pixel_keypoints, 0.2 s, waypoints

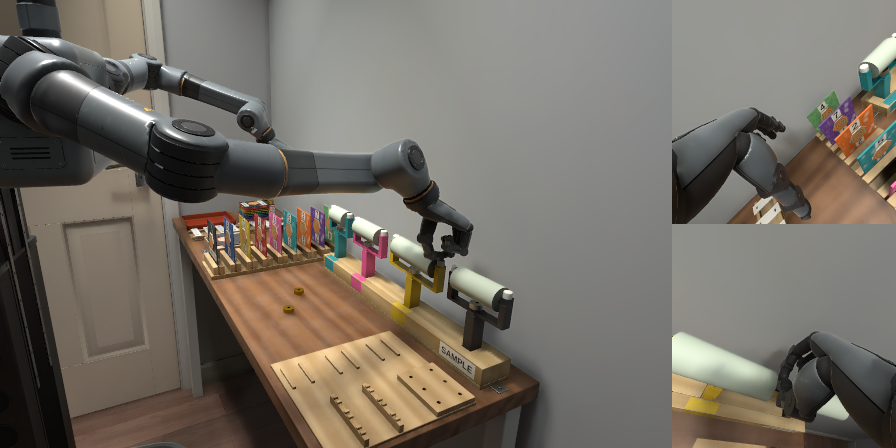R 205 71 834, -1 96 30, 98 -5 21, 0, tips 17 39 107, 24 50 109, 6 44 69, -13 41 62. L -155 -139 1373, -2 96 29, -95 7 -30, 96, tips 17 13 122, 29 -106 123, 6 -107 125, -18 -107 121. Base. Camera 476, 2 -96 -29

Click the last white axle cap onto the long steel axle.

R610472504598562503610561504t502507497i500493496m500500498r500500498 L450376500 B500500500
